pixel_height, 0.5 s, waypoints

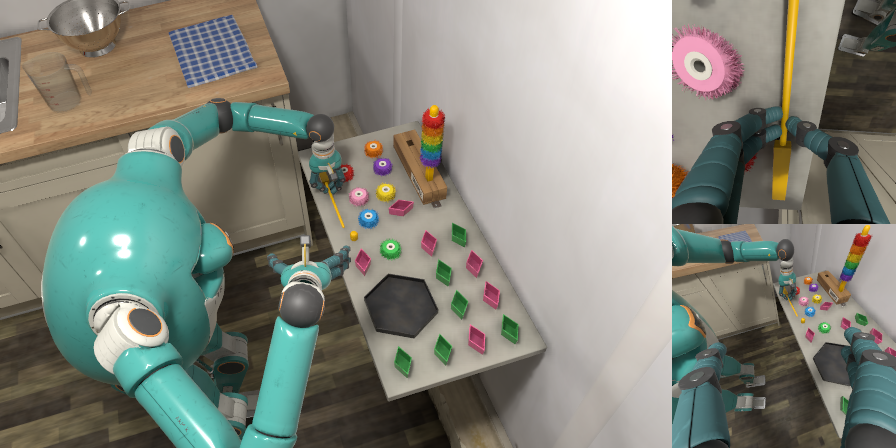R -120 990 700, -3 58 81, 100 3 2, 126, tips 0 -75 146, 12 74 147, -12 74 147. L -111 1327 1180, 2 100 -1, -96 1 -29, 2, tips 0 10 145, 12 -9 146, -12 -9 147. Base. Camera 1349, -5 78 62, 100 7 0

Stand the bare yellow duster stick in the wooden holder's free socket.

R308256360500500499500 L333166096486479473498t500482490i500514493m500515493 B500500500
